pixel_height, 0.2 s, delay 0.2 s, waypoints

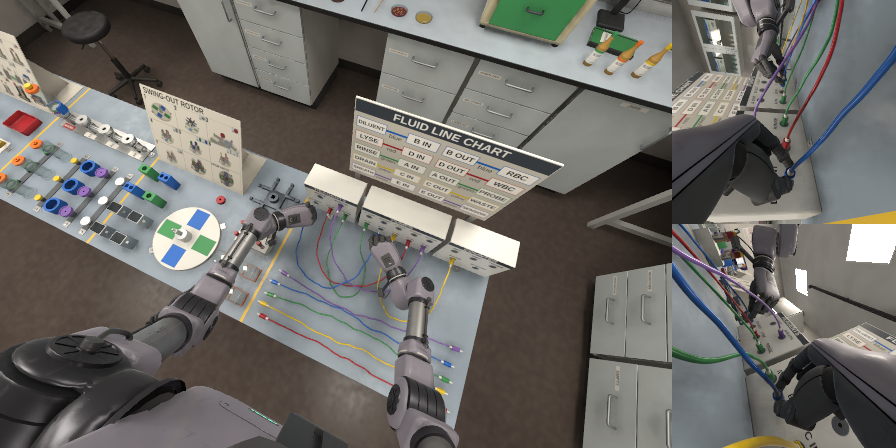R 149 868 280, 5 59 80, -62 -61 49, 0, tips 12 36 124, 21 58 125, 5 45 63, -12 43 56, -28 40 51. L -93 867 389, 28 65 71, -96 22 18, 0, tips 9 -36 124, 21 -57 126, 5 -45 63, -12 -43 55, -28 -40 51. Base. Camera 926, 0 93 36, 100 0 0

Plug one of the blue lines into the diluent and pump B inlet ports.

R377238057501501500499t505511497i499489496m500499501r500499501l501499502 L310210058500500500501t507488497i499513495m500500500r500500500l500500500 B500501500
